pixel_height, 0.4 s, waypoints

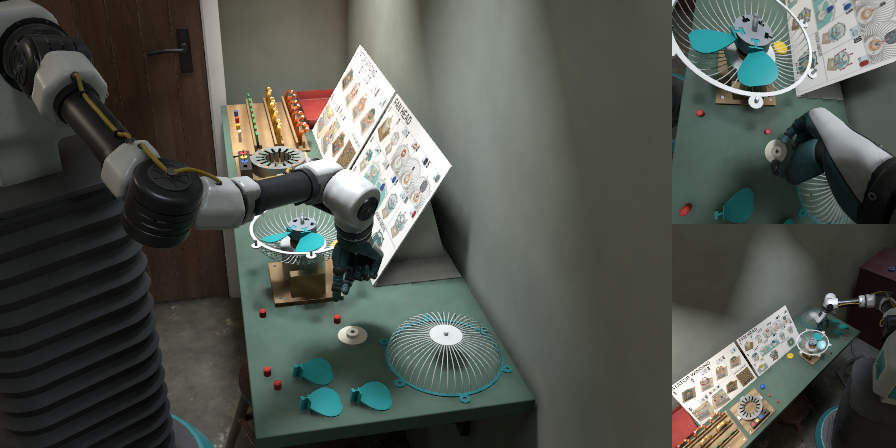R 5 746 1053, -22 94 -25, 36 32 88, 17, tips 15 25 124, 15 70 126, 6 43 74, -10 40 66, -22 39 59. Base. Camera 848, 0 50 87, 100 1 0

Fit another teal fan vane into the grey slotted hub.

R314344053512449521499t500500500i500500500m500500500r500500499l500500500 B500500500
